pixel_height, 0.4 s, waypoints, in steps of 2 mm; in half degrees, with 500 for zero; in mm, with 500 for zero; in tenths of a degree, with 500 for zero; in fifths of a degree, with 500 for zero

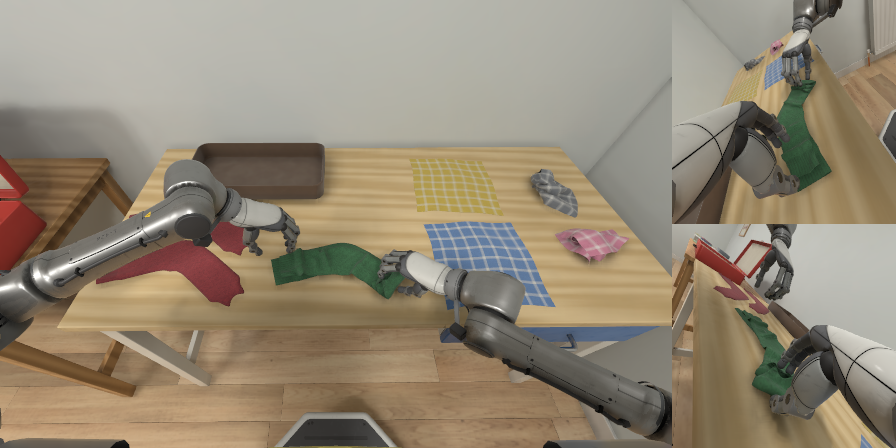R 139 618 334, -33 91 27, -70 -42 58, 41, tips 14 22 134, 25 80 135, 6 79 135, -12 79 131. L -144 541 376, -1 100 0, -96 -1 -29, 52, tips 13 -17 134, 25 -85 136, 7 -85 135, -12 -85 131. Base. Head 0 50. Camera 1467, 0 77 64, 100 0 0

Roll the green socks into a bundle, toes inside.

R392281423500500500487t501506500i500493500m500492500r500492500 L273248463500500500499t500501500i500501499m499501500r500500501 B500500500
